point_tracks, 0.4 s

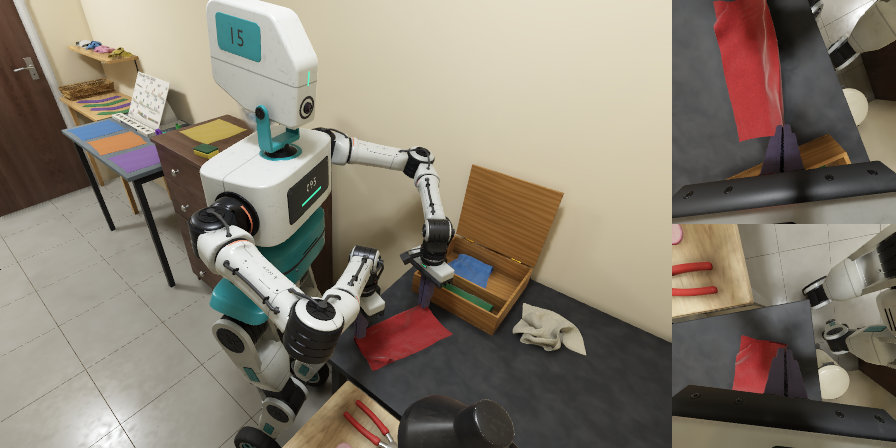R 65 294 1032, -1 82 58, -49 -50 71, 2. L 260 230 1119, 0 82 57, -49 -50 71, 2. Base. Camera 883, 0 -82 -58
0: (361.0, 300.2, 0.962)
1: (361.1, 334.0, 1.024)
2: (356.8, 328.3, 1.039)
10: (428.7, 270.5, 1.051)
11: (420.5, 298.6, 1.127)
12: (425.4, 303.4, 1.111)
base: (0.000, 0.000, 0.000)

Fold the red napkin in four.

0: (357.0, 301.9, 0.989)
1: (357.2, 334.4, 1.051)
2: (353.4, 329.3, 1.065)
10: (423.3, 272.9, 1.077)
11: (415.9, 300.4, 1.153)
12: (420.2, 304.7, 1.138)
